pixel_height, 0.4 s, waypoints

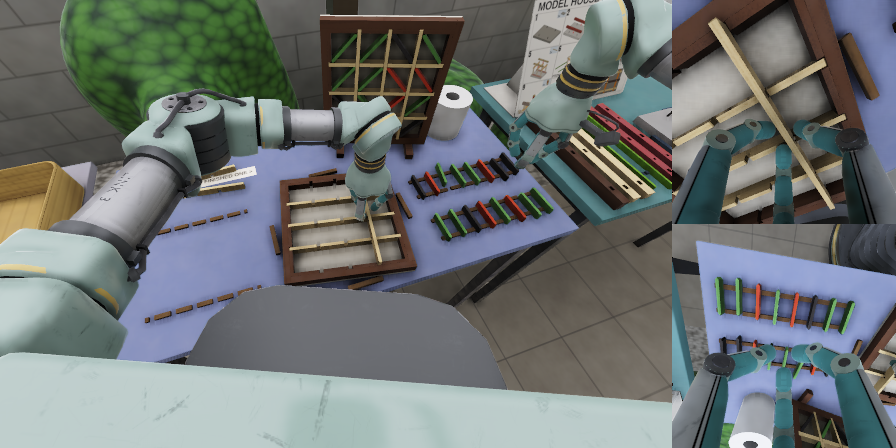R 381 421 431, 0 100 0, -100 0 7, 20, tips 0 -18 147, 16 9 146, -16 9 146. L 70 558 403, 3 100 0, 98 -3 17, 23, tips 0 20 147, 16 -10 146, -16 -10 146. Base. Camera 598, 0 84 54, 100 0 0

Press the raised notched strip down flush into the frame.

R523156177500500500501t500501499i500500500m500500500 L365203055500500500501t500500500i502500501m500500500 B500500500
